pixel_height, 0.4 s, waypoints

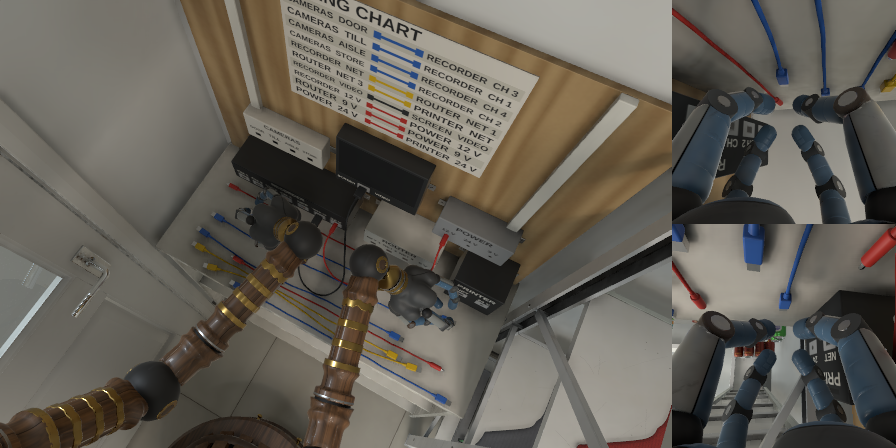R 260 1189 247, 67 72 -21, 69 -49 53, 34, tips 0 -27 178, 27 0 179, 0 27 179, -27 0 179. L -197 1187 504, -47 71 52, -18 50 -85, 34, tips 0 27 179, 27 0 179, 0 -26 179, -27 0 179. Base. Camera 1264, 0 93 37, 100 0 0

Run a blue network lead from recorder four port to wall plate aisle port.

R442309073501510500501i501500500m500500500r500500500 L258211074499491500500t500500500i500500500m500499500r500499500 B500500500
